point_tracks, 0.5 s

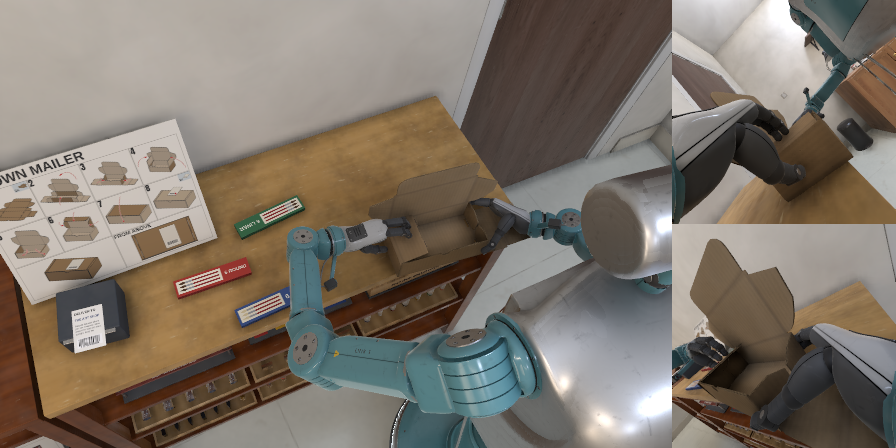R 315 11 1315, -88 47 -1, -43 -79 43, 96, tips 17 -16 120, 21 110 120, 3 109 122. L 132 38 1259, 64 17 75, -70 54 47, 54, tips 15 -13 124, 21 -82 125, 5 -81 125. Base. Camera 1964, 3 -50 -87
0: (513.8, 203.4, 1.316)
1: (482.4, 247.5, 1.290)
2: (456.1, 208.3, 1.340)
3: (0.017, -0.016, 0.120)
4: (0.021, 0.110, 0.120)
5: (0.003, 0.109, 0.122)
10: (361.3, 231.8, 1.169)
11: (381.3, 248.5, 1.277)
12: (405.9, 231.4, 1.241)
13: (0.015, -0.013, 0.124)
14: (0.021, -0.082, 0.125)
15: (0.005, -0.081, 0.125)
base: (0.000, 0.000, 0.000)

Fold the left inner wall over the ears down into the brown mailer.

0: (513.2, 203.6, 1.315)
1: (481.5, 247.7, 1.289)
2: (455.4, 208.2, 1.339)
3: (0.012, -0.001, 0.124)
4: (0.022, 0.103, 0.123)
5: (0.005, 0.100, 0.124)
10: (364.5, 230.4, 1.174)
11: (382.4, 248.2, 1.283)
12: (407.5, 231.3, 1.250)
13: (0.015, -0.012, 0.124)
14: (0.021, -0.081, 0.125)
15: (0.003, -0.082, 0.125)
